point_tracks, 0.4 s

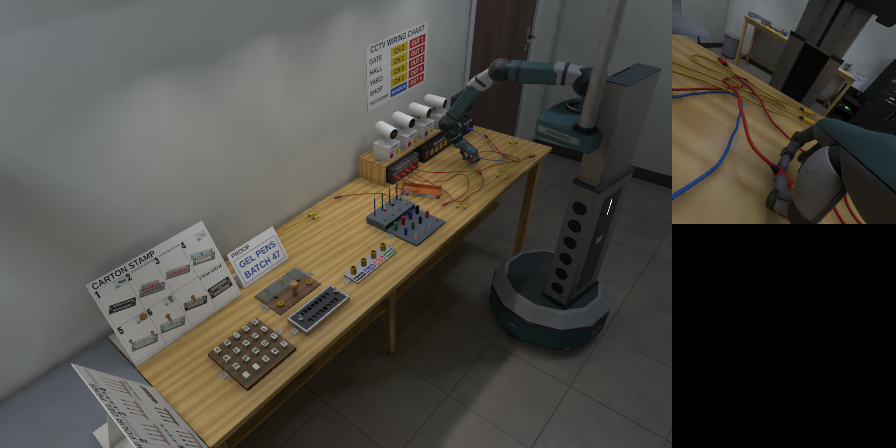R 662 -300 2422, 24 68 70, 68 39 -62, 1, tips 18 34 106, 22 55 109, 7 46 62. Base. Camera 1243, -6 -80 -59
0: (468.4, 142.6, 2.338)
1: (467.9, 161.3, 2.428)
2: (471.6, 162.6, 2.415)
3: (0.018, 0.034, 0.106)
4: (0.022, 0.055, 0.109)
5: (0.007, 0.046, 0.062)
base: (0.000, 0.000, 0.000)

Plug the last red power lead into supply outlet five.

0: (466.2, 145.8, 2.337)
1: (465.6, 164.3, 2.427)
2: (469.2, 165.5, 2.415)
3: (0.019, 0.037, 0.103)
4: (0.021, 0.045, 0.102)
